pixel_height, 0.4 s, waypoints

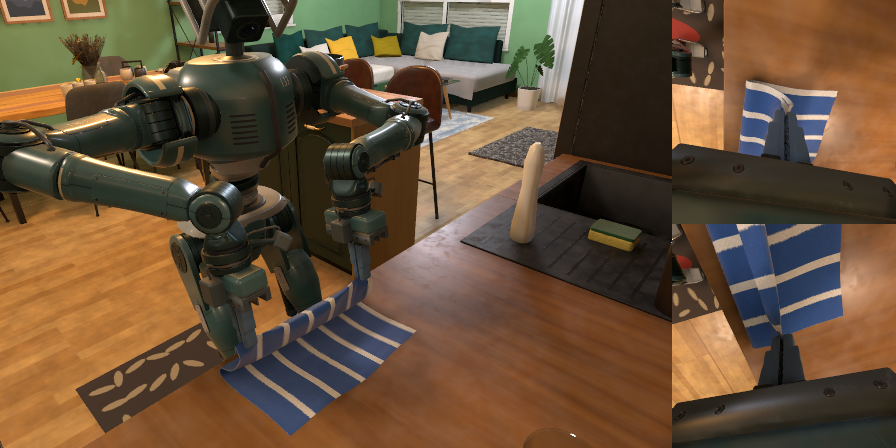R -144 475 555, 11 99 -11, 68 -16 -71, 2. L 38 475 730, 13 99 -11, 68 -16 -71, 2. Camera 566, -1 46 89, 100 2 0

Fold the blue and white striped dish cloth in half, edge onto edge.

R264367054500500500498 L377296053500500500502
